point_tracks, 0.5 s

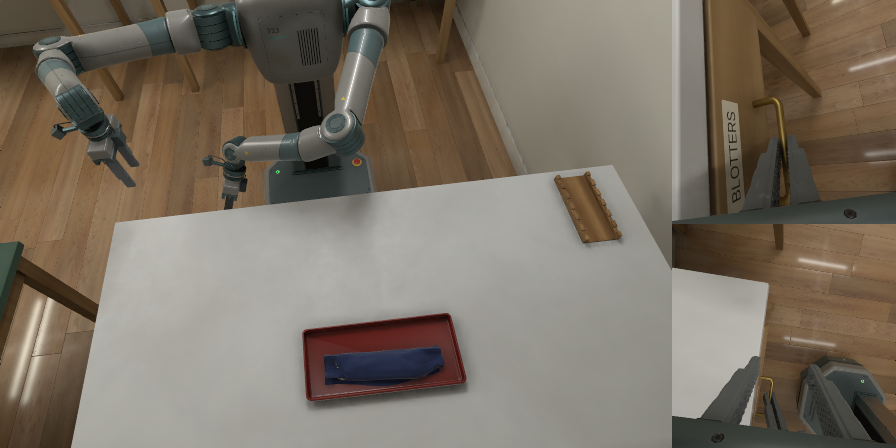R -576 -144 1185, 6 50 86, -11 -86 51, 61. L -365 -21 1406, -27 78 57, -8 -61 79, 10. Base. Camera 1934, -6 -51 -86
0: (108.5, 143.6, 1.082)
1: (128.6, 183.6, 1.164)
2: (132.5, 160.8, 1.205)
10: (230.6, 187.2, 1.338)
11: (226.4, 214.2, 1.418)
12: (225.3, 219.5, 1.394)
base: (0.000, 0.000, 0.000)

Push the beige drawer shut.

0: (108.5, 143.7, 1.082)
1: (128.6, 183.7, 1.164)
2: (132.6, 160.9, 1.205)
10: (231.1, 189.5, 1.333)
11: (226.8, 217.4, 1.409)
12: (226.0, 221.0, 1.393)
